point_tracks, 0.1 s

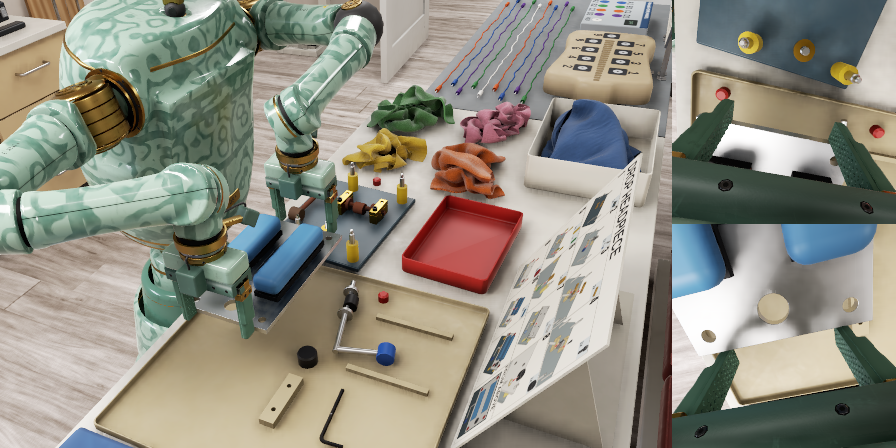R -170 137 908, 5 84 55, 90 20 -39, 90. L -52 -6 1103, 7 78 62, 90 22 -38, 90. Base. Camera 737, -6 -82 -57
0: (202.7, 250.3, 0.842)
1: (185.6, 308.2, 0.929)
2: (249.0, 328.2, 0.886)
10: (297.9, 161.7, 1.029)
11: (333.3, 226.4, 1.083)
12: (277.8, 212.6, 1.124)
base: (0.000, 0.000, 0.000)

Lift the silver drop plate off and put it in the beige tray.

0: (194.4, 259.5, 0.832)
1: (178.5, 316.0, 0.921)
2: (242.6, 336.1, 0.879)
10: (287.7, 169.9, 1.011)
11: (323.9, 236.8, 1.061)
12: (267.8, 223.0, 1.103)
